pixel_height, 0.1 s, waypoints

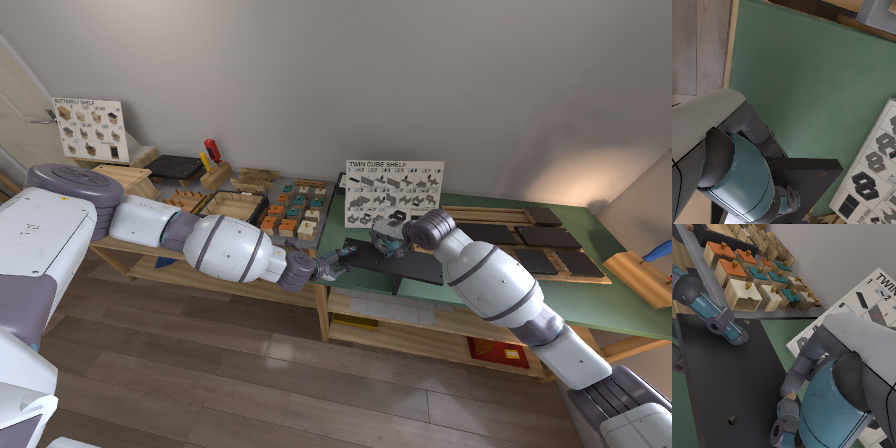R 156 618 497, -4 100 8, -50 -9 86, 0, tips 24 46 132, 27 69 135, 9 56 79. L 53 629 484, 80 1 60, 1 -100 1, 9, tips 21 -39 154, 27 -68 154, 6 -69 153. Base. Camera 753, 0 71 71, 100 0 0

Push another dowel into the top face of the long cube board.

R379249130499500501500t504519490i504483490m500500500 L351252125501500498491t504466487i502524489m501512494 B500500500
